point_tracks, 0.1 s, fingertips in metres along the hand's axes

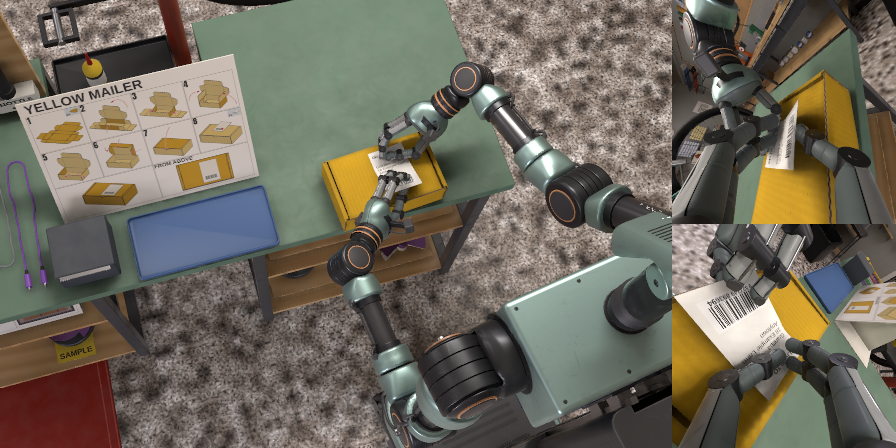R 110 -148 1821, -68 57 46, -73 -53 -43, 0, tips 0 -7 143, 12 10 147, -12 9 147. L 134 -81 1778, 46 -67 59, 24 73 64, 16, tips 0 19 145, 12 -14 146, -12 -15 147. Base. Camera 2583, 4 -34 -94
0: (429.3, 116.2, 1.767)
1: (390.9, 154.9, 1.826)
2: (384.2, 149.5, 1.817)
3 thumb: (0.000, -0.007, 0.143)
4 index: (0.012, 0.010, 0.147)
5 middle: (-0.012, 0.009, 0.147)
10: (375.1, 222.5, 1.708)
11: (402.0, 189.9, 1.790)
12: (398.5, 176.6, 1.767)
13 thumb: (0.000, 0.019, 0.145)
14 index: (0.012, -0.014, 0.146)
15 middle: (-0.012, -0.015, 0.147)
base: (0.000, 0.000, 0.000)

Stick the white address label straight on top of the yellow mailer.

0: (428.4, 121.4, 1.787)
1: (396.3, 163.9, 1.853)
2: (379.1, 150.4, 1.833)
3 thumb: (0.000, -0.039, 0.151)
4 index: (0.012, 0.009, 0.147)
5 middle: (-0.012, 0.008, 0.147)
10: (377.3, 227.5, 1.703)
11: (404.9, 196.0, 1.787)
12: (400.7, 180.3, 1.760)
13 thumb: (0.000, 0.023, 0.145)
14 index: (0.012, -0.016, 0.146)
15 middle: (-0.012, -0.016, 0.147)
